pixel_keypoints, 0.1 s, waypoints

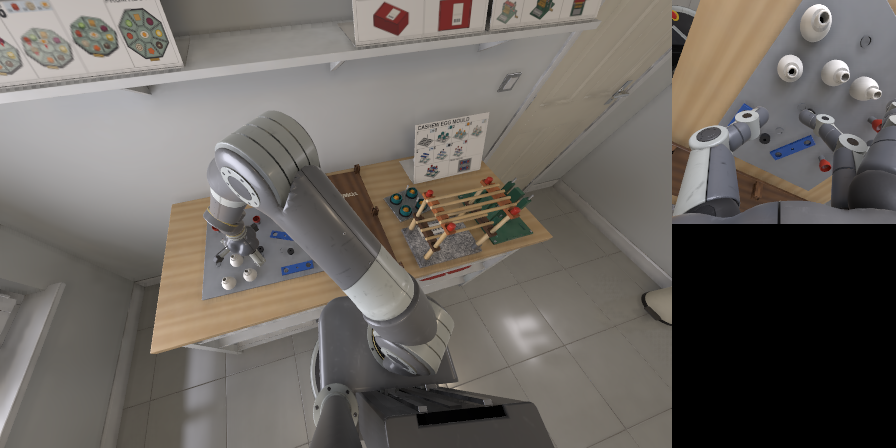R -317 121 848, -5 54 84, -78 -55 31, 40, tips 0 -32 176, 30 125 157, 0 31 178, -30 125 157. Base. Head -5 57. Camera 923, 0 -54 -84

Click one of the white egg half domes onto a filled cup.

R399530493416560492404543496t500499500i500500500m500500500r500500500 B500500499 E504497
